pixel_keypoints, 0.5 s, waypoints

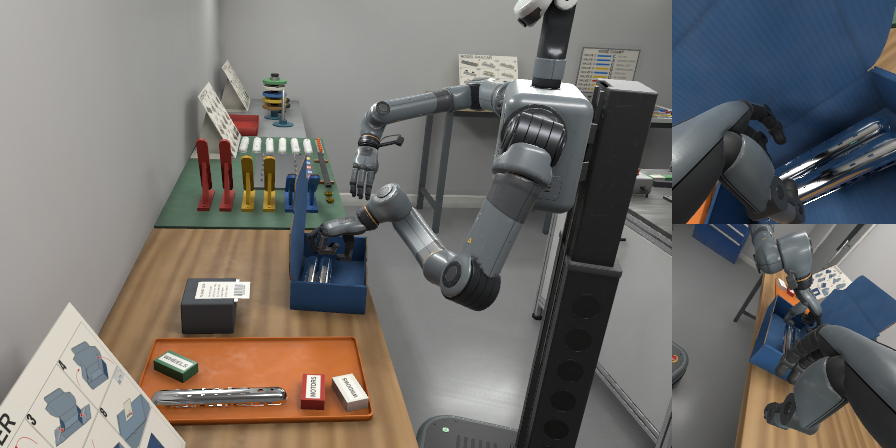R 89 -91 1690, -9 97 24, -22 21 -95, 35, tips 17 21 124, 26 72 125, 6 72 124, -15 72 121. L -24 85 1445, -30 89 35, 95 25 17, 27, tips 18 -17 107, 27 -76 109, 6 -44 74, -13 -40 66. Base. Camera 693, 5 -93 -37

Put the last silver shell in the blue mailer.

R533392500531450500527455500t500500500i500501500m500500500r500501500 L504478440506555427484548437t500501500i500499500m500500500r500500500 B500500500
